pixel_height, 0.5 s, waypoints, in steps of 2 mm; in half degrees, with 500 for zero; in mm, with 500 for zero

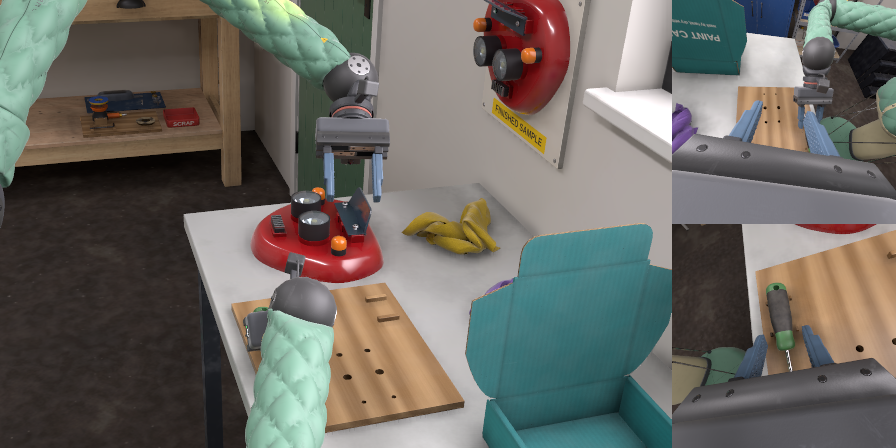R -64 789 1108, -21 71 68, 96 1 29, 50. L 47 586 1205, 3 55 -84, -100 0 -4, 58. Camera 1608, 2 47 88, 100 -4 0

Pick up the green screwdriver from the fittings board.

R274343406500500500460 L353191511
